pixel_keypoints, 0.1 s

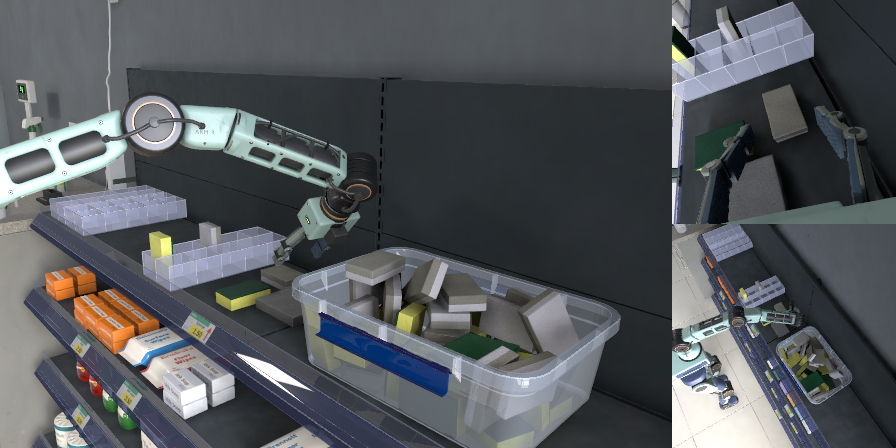R -78 63 1228, -42 52 75, 81 -16 56, 85. Camera 480, 1 -96 -27

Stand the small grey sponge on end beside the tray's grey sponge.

R485499500441550500483536500
